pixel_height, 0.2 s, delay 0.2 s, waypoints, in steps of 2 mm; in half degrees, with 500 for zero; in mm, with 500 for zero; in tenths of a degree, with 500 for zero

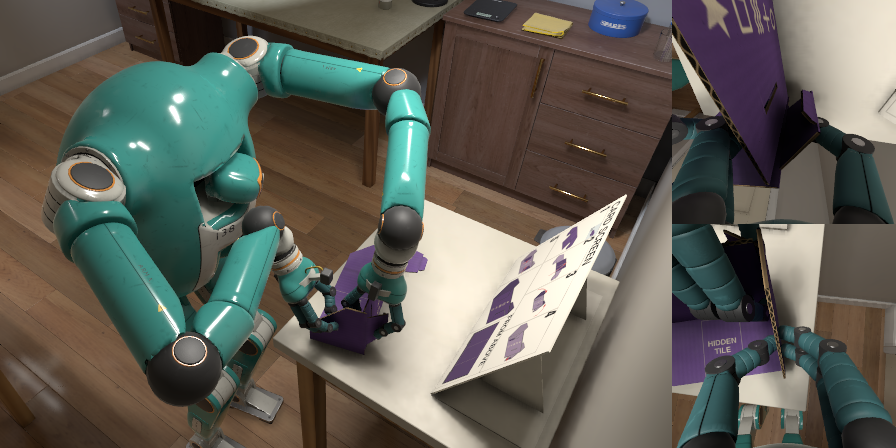R -11 838 635, 47 85 -23, -43 0 -90, 0, tips 0 -13 144, 12 0 145, -12 2 146. L 64 839 630, -18 98 -11, 84 10 -53, 26, tips 0 22 143, 12 -19 144, -12 -24 145. Base. Camera 1713, 0 68 74, 100 0 0

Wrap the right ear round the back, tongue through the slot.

R327326433501501503500t500517493i500482489m500486493 L367325436500495501499t500500501i500497502m500502501 B500500500
